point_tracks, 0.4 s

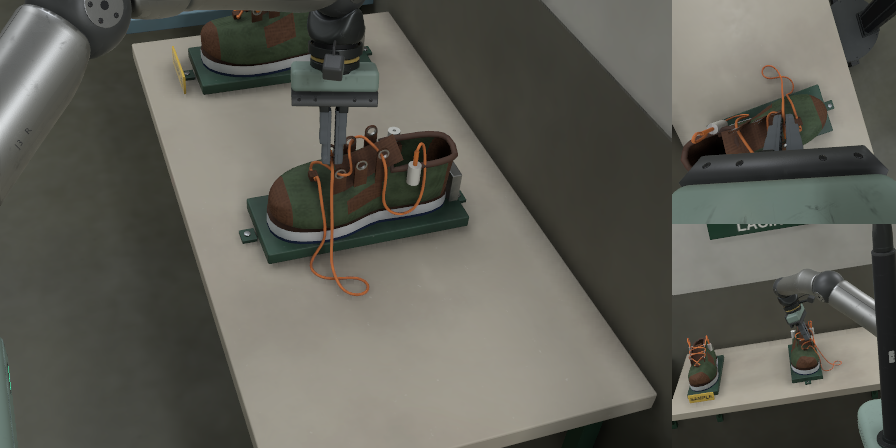R -5 -94 1259, -3 90 43, -100 0 -7, 5. Camera 932, 5 -73 -68
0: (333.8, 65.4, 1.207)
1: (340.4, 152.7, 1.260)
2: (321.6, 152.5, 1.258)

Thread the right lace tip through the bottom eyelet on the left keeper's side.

0: (334.1, 68.2, 1.215)
1: (337.9, 155.0, 1.267)
2: (323.0, 154.5, 1.266)
